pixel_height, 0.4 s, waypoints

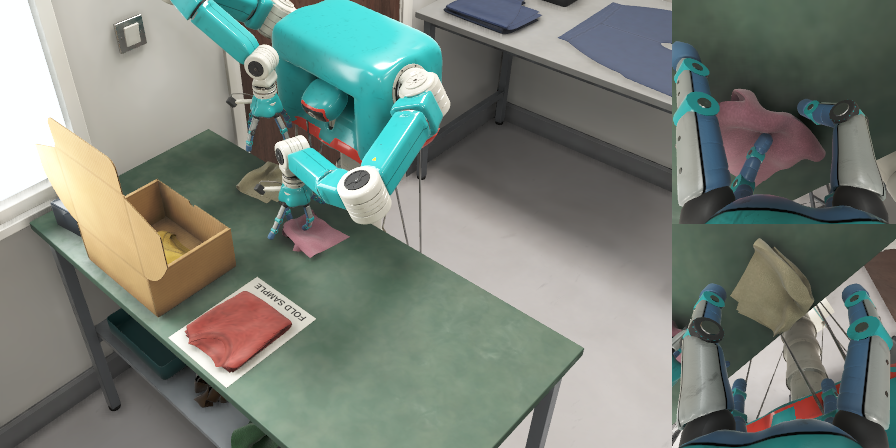R -207 1107 1681, 0 100 -1, 68 0 73, 126, tips 0 -73 123, 73 0 123, 0 73 123, -73 0 123. L -134 1239 1483, -1 100 0, -72 -1 69, 40, tips 0 27 123, 90 0 114, 0 -26 123, -95 0 110. Base. Camera 1257, -2 64 76, 100 3 0

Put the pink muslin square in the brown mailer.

Rt500500500i500500500m500500499r501500500 L296222014500500500501t500501500i505500496m500499500r498500498 B500500500
